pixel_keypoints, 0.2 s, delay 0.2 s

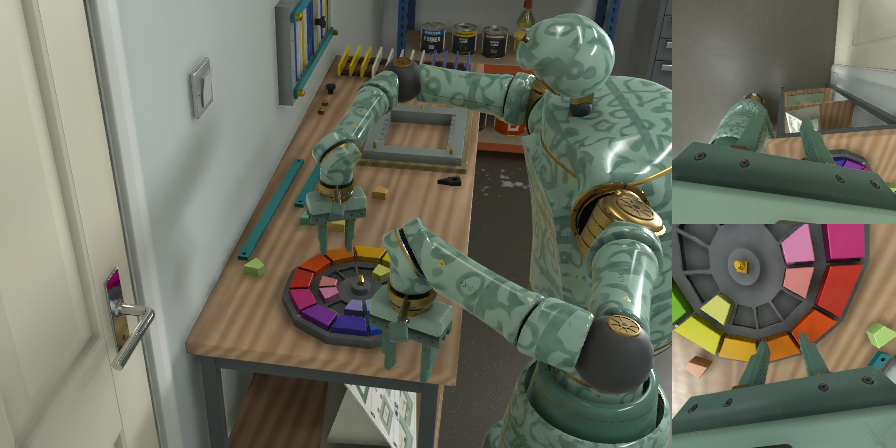R 0 45 1651, -1 85 53, -97 13 -22, 41. L 107 213 1222, 1 85 53, -87 -26 42, 48. Base. Camera 973, -1 -85 -53

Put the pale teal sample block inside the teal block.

R505418554518489551490493553 L574615500550699500591722500 B500500500
